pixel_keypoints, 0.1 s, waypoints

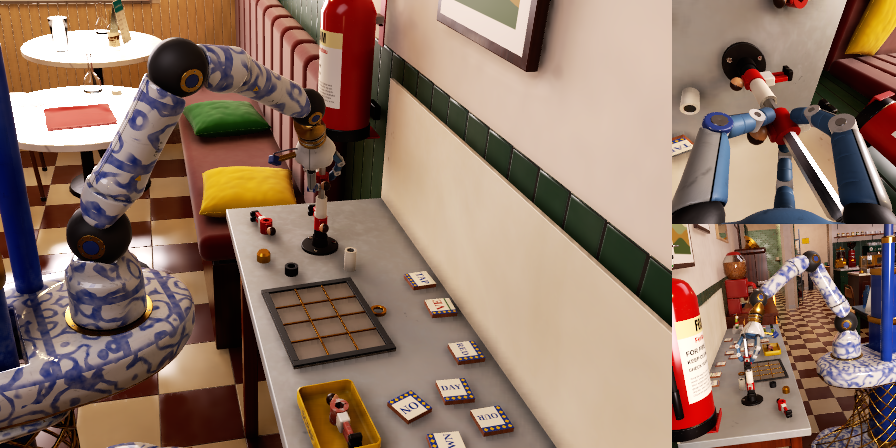R -38 -103 1622, 8 52 85, 22 -84 49, 26, tips 0 -20 143, 15 8 144, -22 15 147. Base. Camera 841, 4 -88 -46

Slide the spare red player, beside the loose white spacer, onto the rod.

R477403509481457511484441506t500502499i495499498m514487492 B500499500
